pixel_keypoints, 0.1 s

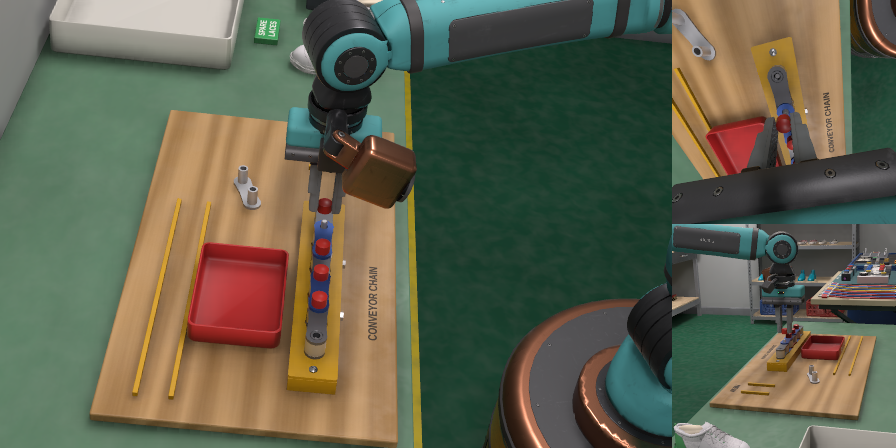R -13 -29 1394, -11 77 63, 99 10 4, 17. Camera 972, 10 -77 -63

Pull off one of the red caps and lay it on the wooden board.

R474343501457460501472463501
